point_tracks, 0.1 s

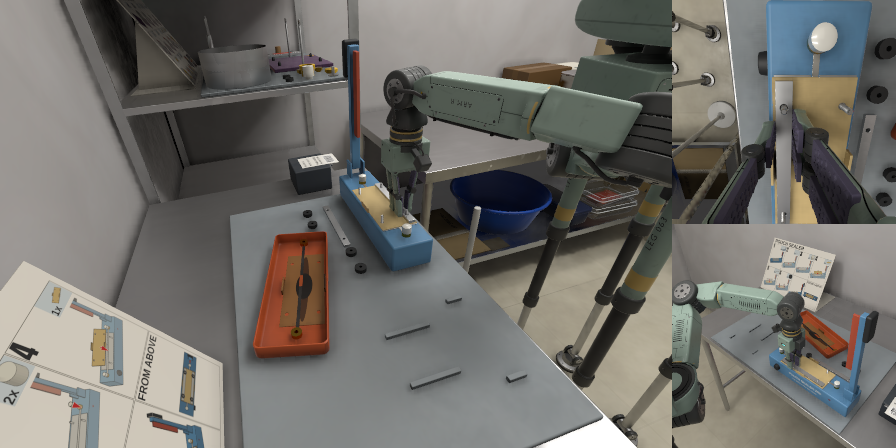R 147 -44 747, 6 83 55, -96 21 -21, 15. Base. Camera 1281, -6 -83 -55
0: (403.9, 152.1, 0.681)
1: (408.3, 201.8, 0.750)
2: (393.7, 204.9, 0.743)
base: (0.000, 0.000, 0.000)

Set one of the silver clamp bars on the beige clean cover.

0: (403.9, 152.0, 0.681)
1: (410.8, 201.2, 0.751)
2: (391.1, 205.3, 0.742)
